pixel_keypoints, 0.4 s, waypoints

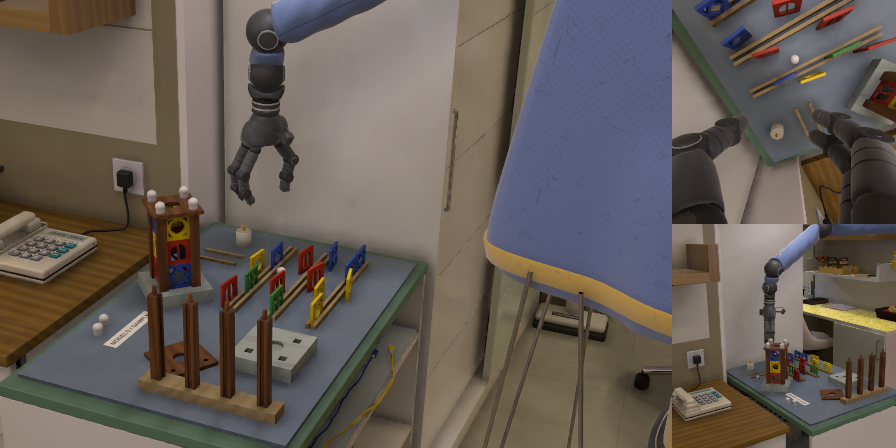R -159 -78 2059, -6 90 43, -77 24 -60, 82, tips 0 -58 177, 15 46 178, -15 46 178. Base. Camera 930, 4 -92 -39

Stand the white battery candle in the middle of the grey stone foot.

R415389541428457535397465548t500517500i500488500m500488500 B500500500
